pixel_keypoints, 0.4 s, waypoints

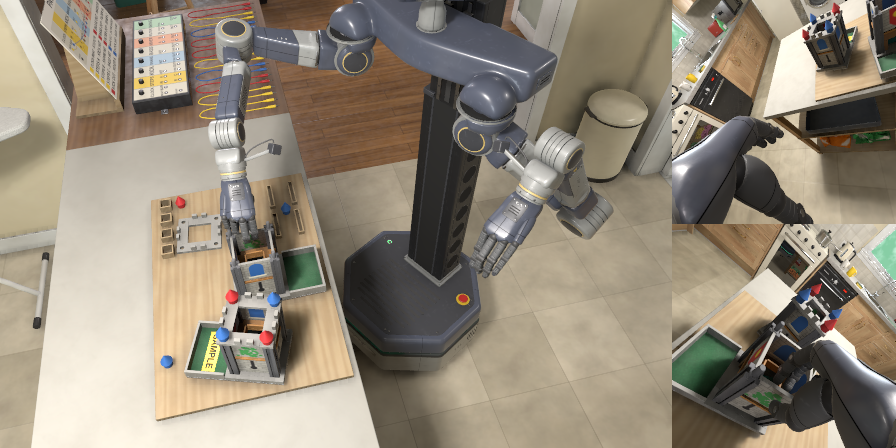R -205 18 1371, 1 68 73, 19 71 -67, 18, tips 15 30 125, 24 63 125, 7 63 125, -10 41 64, -22 39 57. L 320 50 1172, 4 64 77, 74 -53 41, 96, tips 15 12 123, 21 -106 124, 4 -106 125, -13 -107 122, -28 -104 102. Base. Camera 1219, -3 -64 -77

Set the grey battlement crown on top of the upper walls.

R406452494413499493413514496t500500500i500500500m500500500r500500502l500500503 L667477500
